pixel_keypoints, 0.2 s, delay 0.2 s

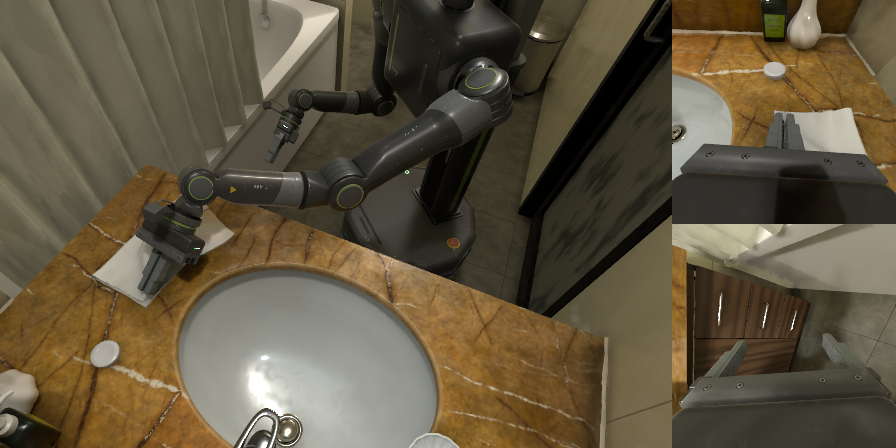R -209 -206 1314, -48 88 5, -9 -10 99, 110. L -345 114 765, -45 89 3, -85 -44 28, 5. Camera 1527, 4 -58 -81

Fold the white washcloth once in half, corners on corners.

R451351500 L340499491303578494320594487
